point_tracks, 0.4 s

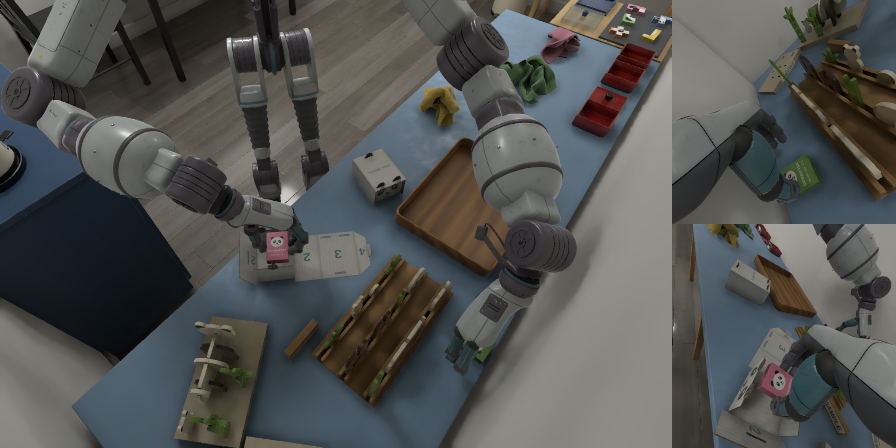R -133 47 879, 1 64 77, 100 -8 5, 45, tips 22 24 153, 30 89 155, 6 89 154. L 271 238 777, 11 63 77, 67 -62 41, 70, tips 22 -13 153, 30 -103 154, 6 -104 154. Base. Camera 1631, 0 -56 -83
0: (269.1, 208.5, 0.787)
1: (262.5, 244.8, 0.877)
2: (290.8, 242.5, 0.881)
3: (0.022, 0.024, 0.153)
4: (0.030, 0.089, 0.155)
5: (0.006, 0.089, 0.154)
10: (480.0, 314.6, 0.685)
11: (480.8, 324.9, 0.795)
12: (457.2, 358.1, 0.758)
13: (0.022, -0.013, 0.153)
14: (0.030, -0.103, 0.154)
15: (0.006, -0.104, 0.154)
base: (0.000, 0.000, 0.000)

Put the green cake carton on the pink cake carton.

0: (271.7, 220.5, 0.822)
1: (268.3, 253.9, 0.913)
2: (289.1, 252.2, 0.916)
3: (0.022, 0.034, 0.151)
4: (0.030, 0.084, 0.154)
5: (0.007, 0.085, 0.153)
10: (487.9, 308.6, 0.695)
11: (488.3, 320.2, 0.805)
12: (465.0, 352.5, 0.768)
